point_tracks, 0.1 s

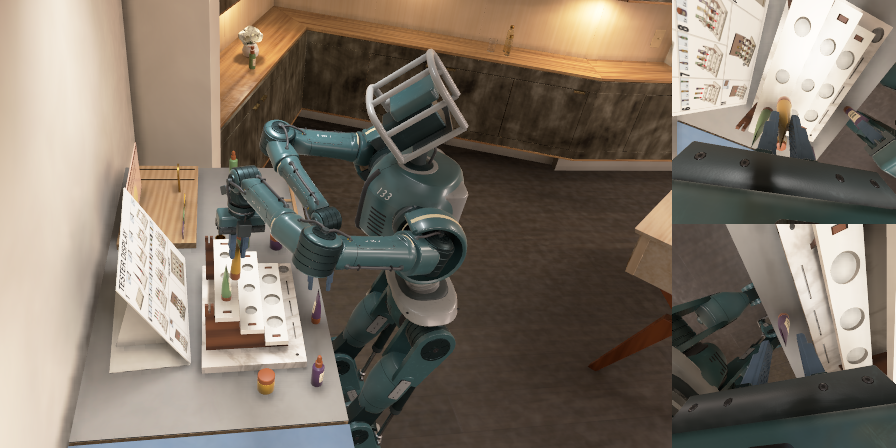R -44 161 1633, -10 81 57, -99 -7 -8, 36. L -243 70 1518, -17 82 54, 93 -5 37, 15. Base. Camera 1188, 10 -81 -58
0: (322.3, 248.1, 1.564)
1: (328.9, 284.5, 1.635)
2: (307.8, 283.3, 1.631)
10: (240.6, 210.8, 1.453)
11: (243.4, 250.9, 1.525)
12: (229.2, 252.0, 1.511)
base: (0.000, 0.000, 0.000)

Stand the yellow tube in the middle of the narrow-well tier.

0: (322.2, 247.9, 1.564)
1: (328.8, 284.4, 1.635)
2: (307.8, 283.1, 1.631)
10: (233.8, 204.4, 1.470)
11: (233.1, 244.6, 1.539)
12: (224.9, 244.4, 1.533)
